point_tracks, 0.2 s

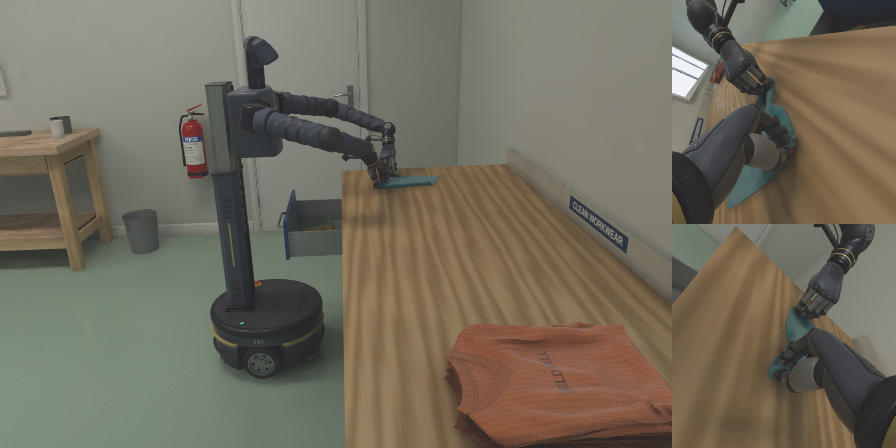R 182 -170 2413, 22 90 37, 31 -42 85, 0, tips 16 41 124, 21 56 124, 4 55 124, -13 52 121, -28 54 109. L 244 -236 2588, 21 95 21, 32 -27 91, 2, tips 15 -40 123, 20 -59 125, 4 -57 125, -12 -54 122, -28 -56 109. Base. Camera 1490, -4 -94 -34
0: (371.3, 158.3, 2.368)
1: (376.0, 185.0, 2.404)
2: (377.1, 183.4, 2.421)
3: (0.016, 0.041, 0.124)
4: (0.021, 0.056, 0.124)
5: (0.004, 0.055, 0.124)
6: (-0.013, 0.052, 0.121)
7: (-0.028, 0.054, 0.109)
10: (381.8, 147.8, 2.563)
11: (387.4, 172.4, 2.598)
12: (386.2, 173.3, 2.578)
13: (0.015, -0.040, 0.123)
14: (0.020, -0.059, 0.125)
15: (0.004, -0.057, 0.125)
16: (-0.012, -0.054, 0.122)
17: (-0.028, -0.056, 0.109)
base: (0.000, 0.000, 0.000)

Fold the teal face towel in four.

0: (371.7, 157.0, 2.359)
1: (376.1, 183.7, 2.398)
2: (377.1, 182.0, 2.415)
3: (0.017, 0.056, 0.118)
4: (0.021, 0.049, 0.122)
5: (0.004, 0.053, 0.123)
7: (-0.028, 0.055, 0.109)
10: (382.1, 145.1, 2.561)
11: (387.1, 170.1, 2.593)
12: (386.2, 170.7, 2.575)
13: (0.017, -0.052, 0.118)
14: (0.020, -0.051, 0.122)
15: (0.004, -0.054, 0.124)
16: (-0.012, -0.053, 0.122)
